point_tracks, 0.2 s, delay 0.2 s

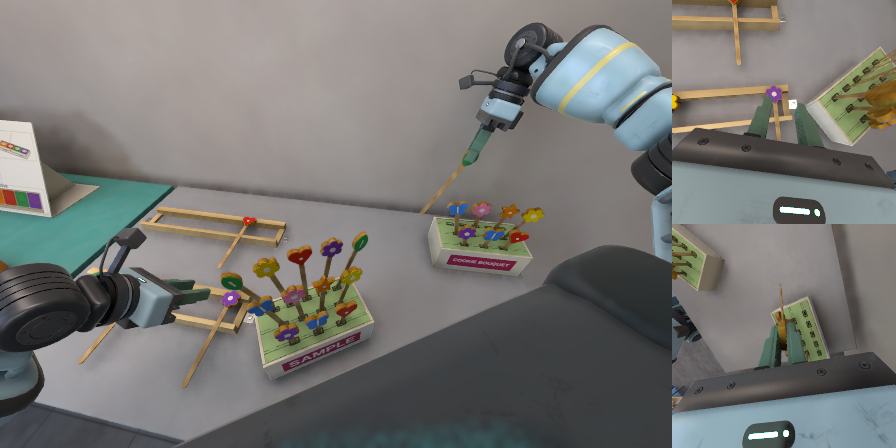R 315 -160 573, -25 79 56, 32 -48 82, 9. L -268 125 464, 29 17 94, 89 31 -33, 32. Base. Head -21 43. Camera 575, 0 -73 -69
0: (502.0, 100.1, 0.505)
1: (470.2, 156.4, 0.561)
2: (468.6, 153.2, 0.585)
10: (124.1, 295.6, 0.351)
11: (203.6, 294.6, 0.455)
12: (184.3, 283.4, 0.472)
base: (0.000, 0.000, 0.000)
head: (-0.371, 0.759)

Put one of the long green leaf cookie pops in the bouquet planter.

0: (549.7, 103.2, 0.500)
1: (514.1, 159.4, 0.567)
2: (510.2, 154.5, 0.589)
10: (129.7, 328.5, 0.349)
11: (200.4, 328.0, 0.455)
12: (177.4, 320.2, 0.466)
